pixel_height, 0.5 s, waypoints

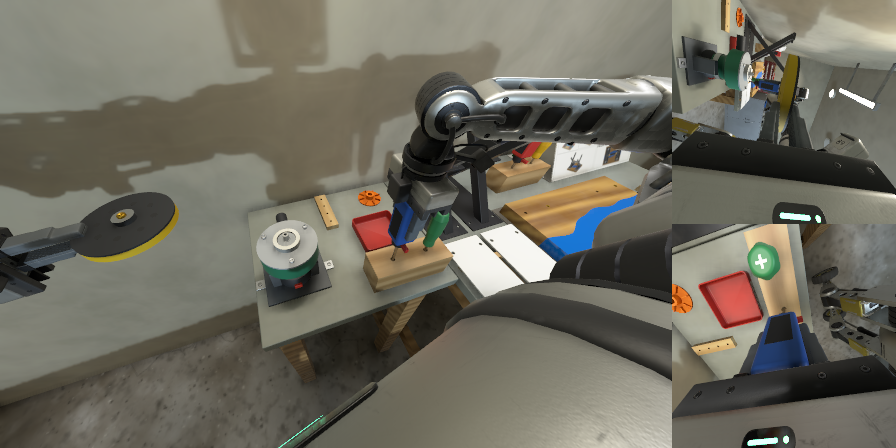R 129 313 282, 0 100 0, 31 0 -95, 42. L -353 242 193, 90 0 43, 0 -100 0, 13. Base. Head -30 48. Camera 502, 0 74 67, 100 0 0

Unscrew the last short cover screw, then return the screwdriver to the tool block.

R399234158500500500490 L079237261500500500487 B500500500
